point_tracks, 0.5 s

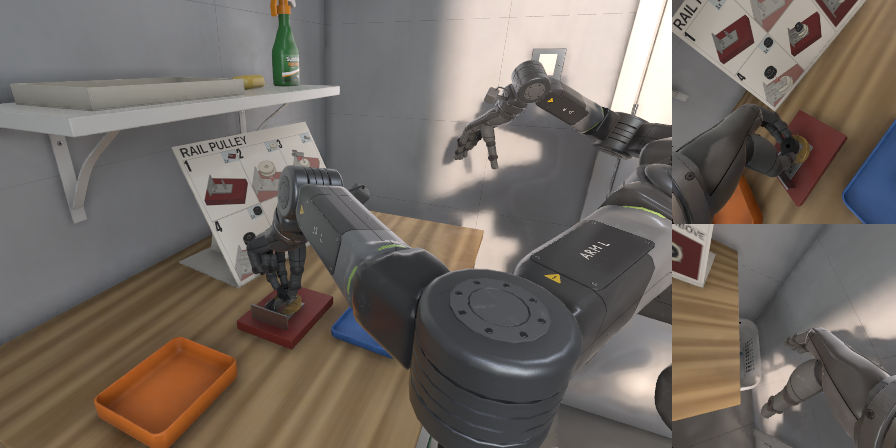R 365 -168 1006, 0 92 39, -52 -33 79, 96, tips 15 -12 123, 21 106 124, 4 106 125, -13 107 122, -28 104 102. L -85 105 657, 0 92 38, 61 30 -73, 23, tips 15 -28 124, 24 -67 125, 6 -66 124, -10 -43 56, -22 -42 51. Base. Camera 419, 0 -92 -39
0: (481.4, 111.3, 0.959)
1: (493.2, 163.4, 0.960)
2: (457.5, 154.5, 1.051)
3: (0.015, -0.012, 0.123)
4: (0.021, 0.106, 0.124)
5: (0.004, 0.106, 0.125)
6: (-0.013, 0.107, 0.122)
7: (-0.028, 0.104, 0.102)
10: (281.2, 219.4, 0.611)
11: (291.7, 290.1, 0.641)
12: (278.6, 279.4, 0.673)
13: (0.015, -0.028, 0.124)
14: (0.024, -0.067, 0.125)
15: (0.006, -0.066, 0.124)
16: (-0.010, -0.043, 0.056)
17: (-0.022, -0.042, 0.051)
base: (0.000, 0.000, 0.000)

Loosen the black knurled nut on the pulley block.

0: (481.3, 111.3, 0.959)
1: (493.1, 163.4, 0.960)
2: (457.4, 154.5, 1.051)
10: (280.9, 219.3, 0.612)
11: (293.2, 283.7, 0.660)
12: (276.5, 284.9, 0.657)
13: (0.018, -0.042, 0.121)
14: (0.023, -0.062, 0.124)
15: (0.006, -0.062, 0.124)
16: (-0.010, -0.044, 0.055)
17: (-0.021, -0.042, 0.051)
